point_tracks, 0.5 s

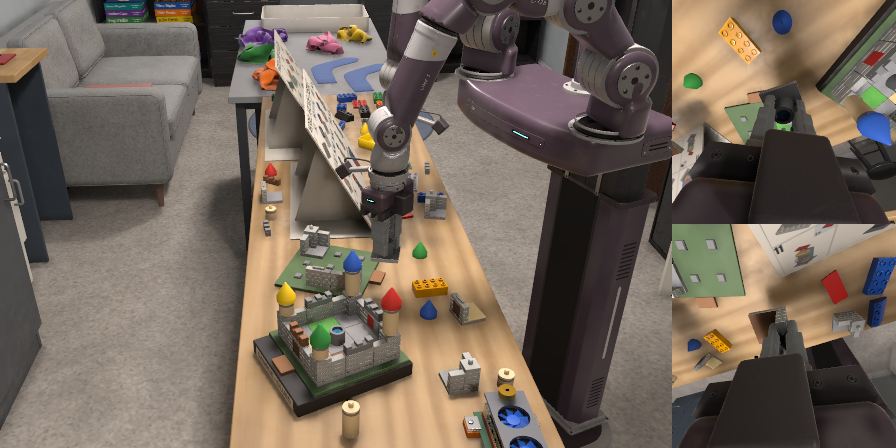R 129 -93 1460, 1 88 47, 15 -47 87, 11. L 92 37 1260, 1 88 47, -65 37 -67, 25. Base. Camera 770, 0 -88 -48
0: (397.5, 125.9, 1.403)
1: (395.2, 182.5, 1.447)
2: (396.3, 176.4, 1.473)
10: (386.9, 184.0, 1.203)
11: (377.8, 248.3, 1.245)
12: (392.4, 238.8, 1.275)
base: (0.000, 0.000, 0.000)

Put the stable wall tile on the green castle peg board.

0: (383.7, 112.7, 1.436)
1: (381.8, 167.2, 1.485)
2: (383.1, 163.4, 1.503)
10: (338.6, 171.2, 1.298)
11: (335.2, 228.4, 1.350)
12: (342.6, 225.0, 1.362)
